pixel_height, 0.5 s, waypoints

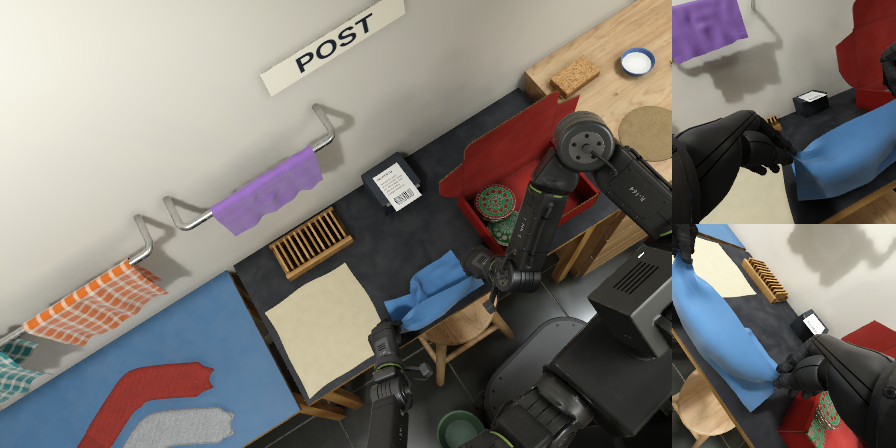R 52 1385 376, 0 100 0, -73 0 69, 0, tips 13 37 105, 20 43 106, 5 41 107, -11 38 102, -23 40 92. L -127 1385 259, 24 85 46, 47 31 -82, 0, tips 11 -39 105, 19 -43 106, 2 -42 107, -11 -38 102, -24 -40 92. Base. Camera 1502, -18 92 35, 98 19 0

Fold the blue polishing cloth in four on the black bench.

R462259092501506500501t503526488i496484493m499491495r500500500l500500500 L389311095500500500500t505475489i497517493m502509495r500499500l500500500 B500500500
